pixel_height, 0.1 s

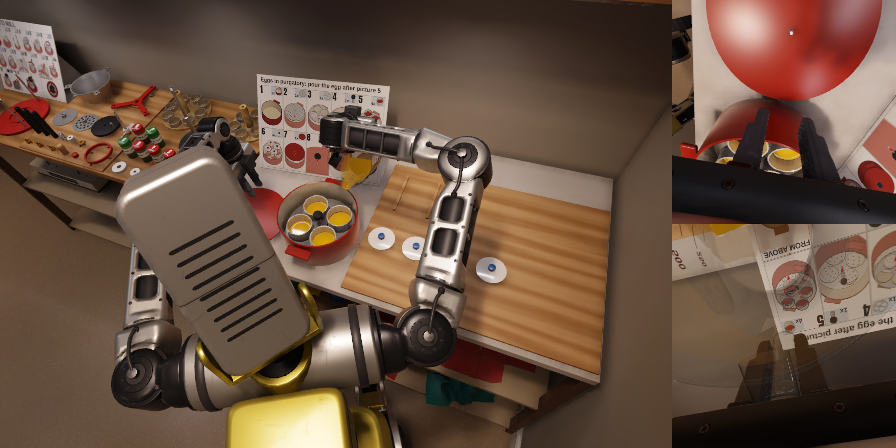R -10 684 809, 29 56 78, -94 0 35, 22. L -324 814 725, 21 98 -7, 31 0 95, 30. Base. Camera 964, -9 81 58, 99 12 0

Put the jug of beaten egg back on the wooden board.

R378124271485510506478 L246195111505500515500 B500500500
